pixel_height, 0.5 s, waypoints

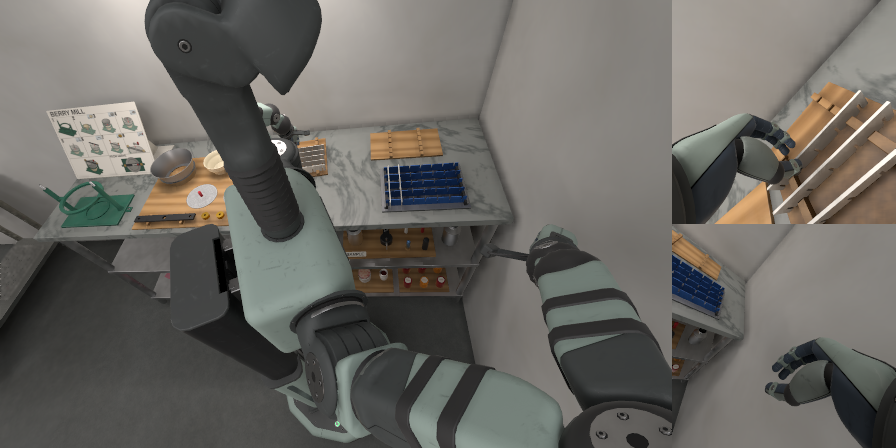R 317 560 293, 11 99 13, 63 -17 75, 14, tips 13 26 105, 20 53 106, 5 52 106, -9 34 55. L -277 806 1002, -1 100 0, 7 0 -100, 15, tips 12 -26 104, 20 -53 105, 6 -53 105, -8 -34 55. Base. Camera 862, -11 81 58, 99 13 0

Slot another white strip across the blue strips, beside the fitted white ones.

R535254302500500500501t499500500i500500500m500499500r500500499 L297148035500500500488t500494500i500507500m500507500r500500500 B500500500
